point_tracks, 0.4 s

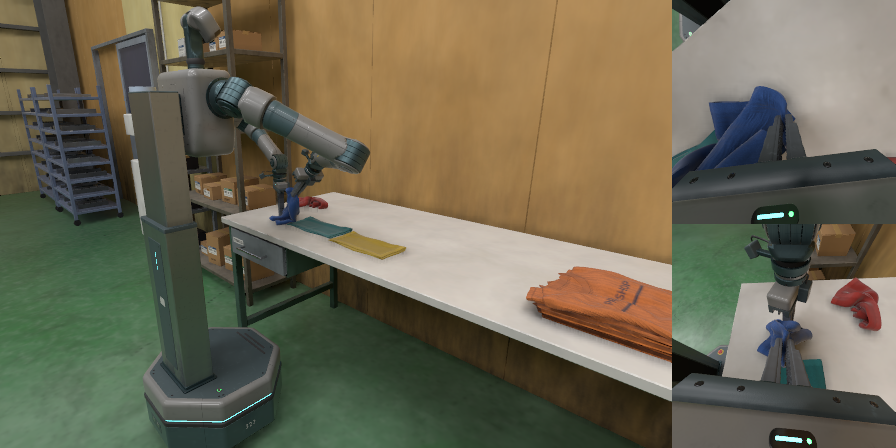R -189 -139 1830, -49 53 70, 80 -6 60, 9. L -271 -50 1971, 0 96 30, -35 -28 90, 7. Base. Camera 1356, -1 -96 -30
0: (305.3, 177.1, 1.746)
1: (291.4, 192.9, 1.821)
2: (296.7, 192.8, 1.838)
10: (279.4, 189.2, 1.935)
11: (279.9, 212.2, 1.983)
12: (281.1, 213.6, 1.959)
base: (0.000, 0.000, 0.000)

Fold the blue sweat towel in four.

0: (304.6, 174.9, 1.747)
1: (290.9, 190.8, 1.823)
2: (295.5, 190.7, 1.838)
10: (274.8, 179.8, 1.949)
11: (276.1, 203.0, 1.993)
12: (276.9, 204.1, 1.969)
